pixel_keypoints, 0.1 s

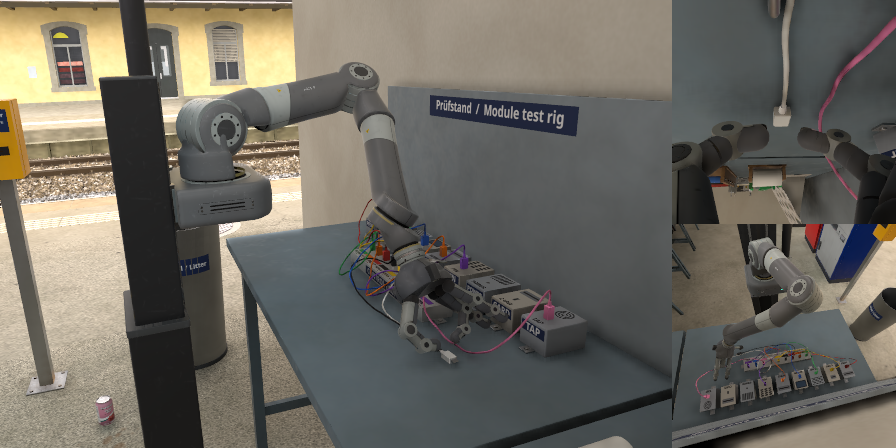R 216 235 1042, 35 90 -24, 88 -23 41, 26, tips 0 -26 157, 30 124 157, 0 23 159, -30 124 157. Base. Camera 554, -3 -96 -28

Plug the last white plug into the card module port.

R585604502602695503618684501t500502500i500500500m500498499r500499501 B500500500
